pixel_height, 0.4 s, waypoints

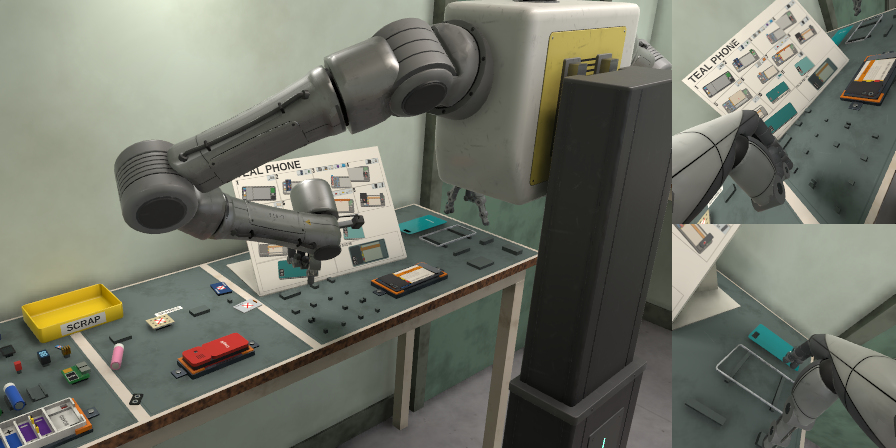R 368 621 1645, 0 100 0, -63 0 77, 104, tips 9 -10 133, 25 112 135, 6 111 136, -11 43 71. L -43 600 1197, 0 100 0, 25 0 -97, 0, tips 23 -48 87, 19 -52 135, 6 -47 80, -11 -43 72. Base. Camera 697, 1 37 93, 100 -2 0

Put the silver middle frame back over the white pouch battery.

R464214076500486500480t502513500i500489500m500487499r500500499 L309278097t500500501i500499500m500500500r500500500 B500500500
